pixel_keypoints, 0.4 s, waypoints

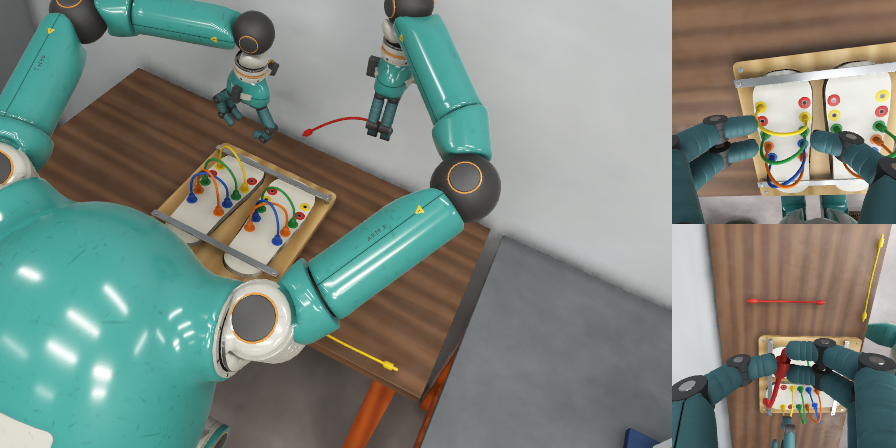R 83 -166 1051, -11 69 72, -34 65 -68, 6, tips 0 -14 129, 12 9 130, -12 9 131. L -182 -190 1193, -18 57 80, 79 57 -22, 43, tips 0 31 130, 12 -29 131, -12 -29 131. Base. Camera 1752, 15 -63 -76

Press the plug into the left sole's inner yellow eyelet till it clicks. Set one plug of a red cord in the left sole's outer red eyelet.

R493261481490349478484357482t500506498i500496497m500494497 L391275505403344515372335498t500500500i500500500m500499499 B500500500
